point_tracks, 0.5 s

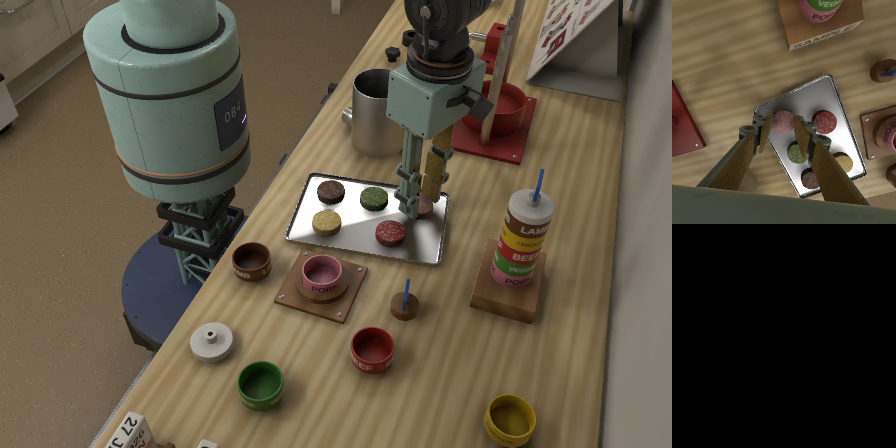R 139 -48 1027, -1 70 71, -72 49 -49, 44. Camera 734, 1 -70 -71
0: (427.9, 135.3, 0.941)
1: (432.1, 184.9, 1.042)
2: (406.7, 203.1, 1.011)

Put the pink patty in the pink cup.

0: (412.7, 127.4, 0.895)
1: (419.1, 181.4, 0.994)
2: (391.4, 197.7, 0.967)
